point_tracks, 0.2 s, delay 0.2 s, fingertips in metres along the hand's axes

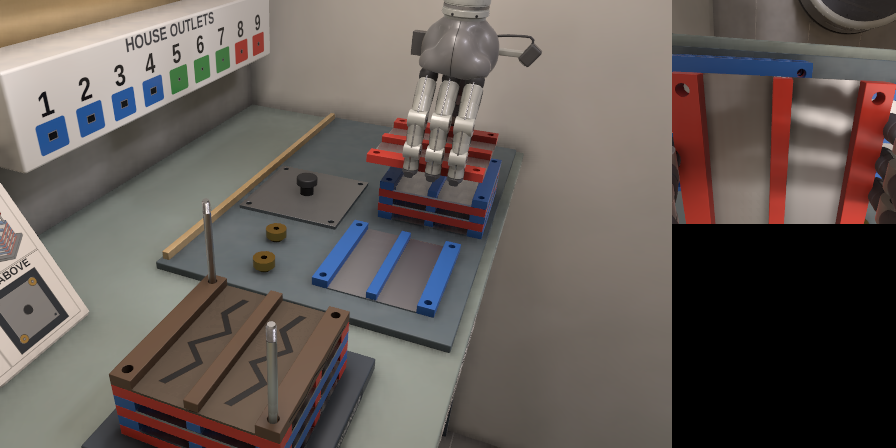R 158 -115 838, -5 87 48, -35 44 -83, 152, tips 0 -95 174, 30 84 178, 0 84 178, -30 84 178. Base. Camera 462, 4 -86 -51
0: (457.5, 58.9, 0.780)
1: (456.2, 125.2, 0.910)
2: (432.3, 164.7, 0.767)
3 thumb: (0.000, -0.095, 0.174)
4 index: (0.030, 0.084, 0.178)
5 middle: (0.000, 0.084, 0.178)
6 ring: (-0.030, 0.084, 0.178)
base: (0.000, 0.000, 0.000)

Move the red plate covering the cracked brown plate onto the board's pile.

0: (465.7, 81.2, 0.836)
1: (462.8, 141.4, 0.961)
2: (442.8, 178.6, 0.829)
3 thumb: (0.000, -0.053, 0.186)
4 index: (0.030, 0.062, 0.182)
5 middle: (0.000, 0.062, 0.183)
6 ring: (-0.030, 0.062, 0.182)
base: (0.000, 0.000, 0.001)
